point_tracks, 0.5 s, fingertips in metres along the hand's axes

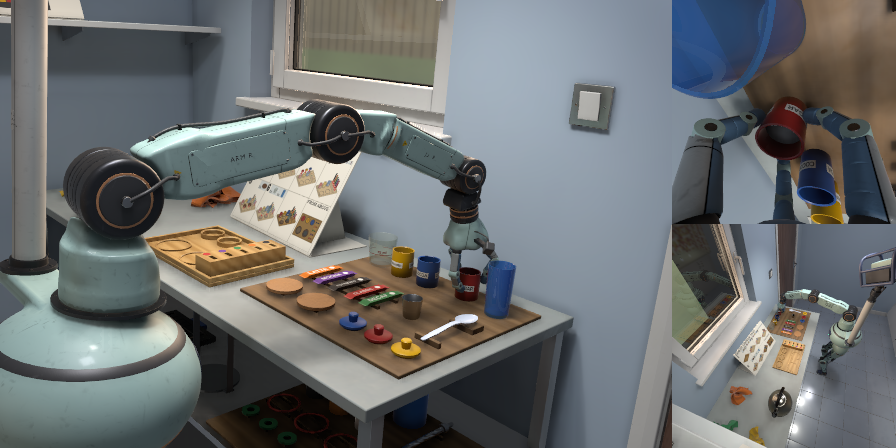R 291 120 1475, 14 89 43, -98 6 19, 50, tips 0 -32 147, 29 16 147, -29 16 147. Base. Camera 560, 5 -96 -28
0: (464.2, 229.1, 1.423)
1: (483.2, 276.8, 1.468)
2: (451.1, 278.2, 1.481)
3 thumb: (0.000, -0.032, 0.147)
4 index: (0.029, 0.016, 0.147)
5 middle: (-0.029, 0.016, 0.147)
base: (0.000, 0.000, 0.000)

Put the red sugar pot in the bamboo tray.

0: (464.7, 224.9, 1.421)
1: (479.7, 273.0, 1.467)
2: (455.5, 274.1, 1.477)
3 thumb: (0.000, -0.023, 0.144)
4 index: (0.016, 0.009, 0.142)
5 middle: (-0.015, 0.009, 0.142)
